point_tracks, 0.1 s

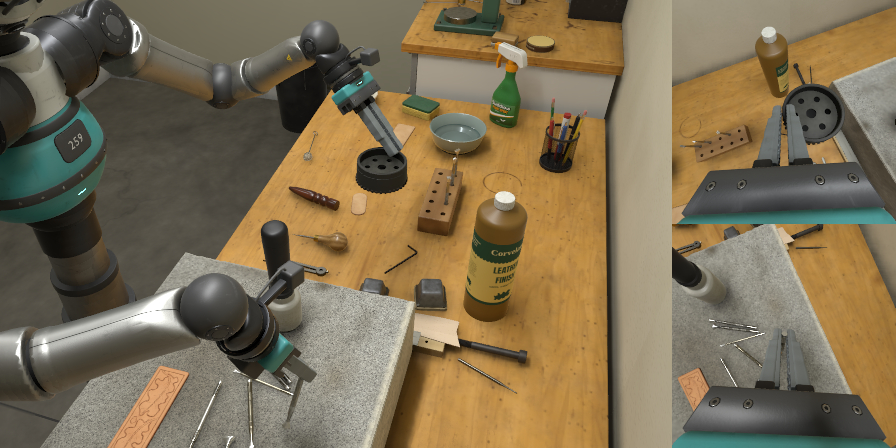R -44 195 826, 36 48 80, 68 46 -58, 7. L 104 -139 1119, 58 80 14, -59 53 -61, 7. Camera 929, -3 -77 -64
0: (261.2, 339.5, 0.730)
1: (296.0, 363.0, 0.834)
2: (308.9, 374.9, 0.819)
10: (354.3, 90.9, 1.103)
11: (388.4, 149.6, 1.111)
12: (396.3, 142.9, 1.127)

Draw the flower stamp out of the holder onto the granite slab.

0: (277.7, 339.7, 0.752)
1: (309.7, 363.7, 0.855)
2: (321.6, 374.4, 0.840)
10: (354.4, 90.8, 1.103)
11: (389.6, 148.6, 1.113)
12: (395.4, 143.6, 1.125)
